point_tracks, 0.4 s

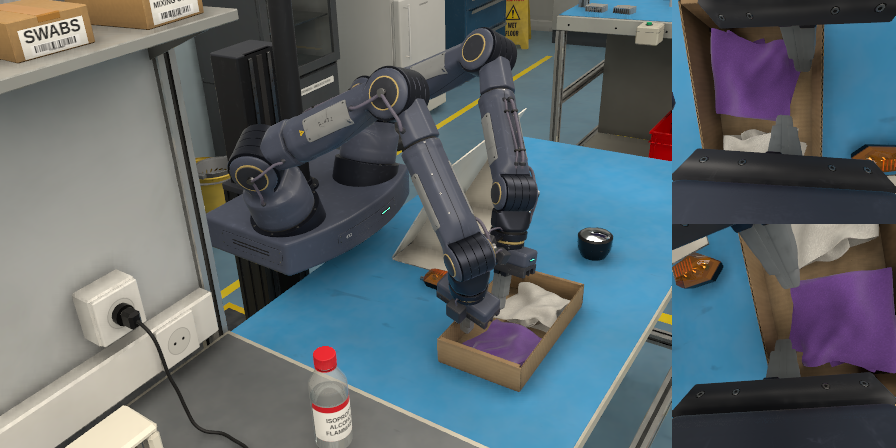R 253 196 1362, 12 62 77, 71 49 -51, 0. L 322 155 1396, -6 95 29, -71 -25 65, 0. Base. Camera 880, -8 -88 -47
0: (467.2, 290.1, 1.270)
1: (461.8, 321.5, 1.368)
2: (470.1, 327.3, 1.357)
10: (505.9, 244.1, 1.361)
11: (493.4, 299.7, 1.403)
12: (502.1, 303.0, 1.389)
base: (0.000, 0.000, 0.000)

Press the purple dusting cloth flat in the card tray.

0: (467.1, 290.7, 1.271)
1: (461.6, 322.0, 1.369)
2: (470.1, 327.9, 1.358)
10: (505.7, 245.8, 1.361)
11: (493.2, 301.3, 1.403)
12: (501.9, 304.6, 1.390)
